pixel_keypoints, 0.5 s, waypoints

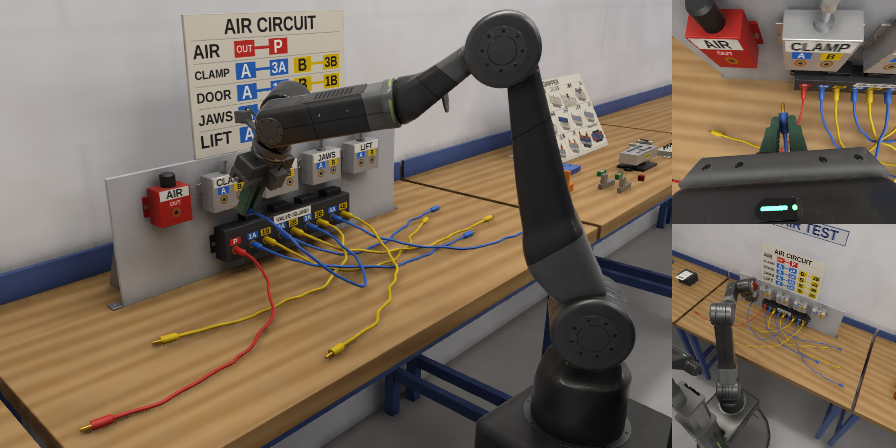R -169 -34 1186, -39 72 57, 60 -27 75, 12. Base. Camera 555, -1 -94 -34

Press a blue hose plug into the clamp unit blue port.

R417391537397464545406461536 B500500500
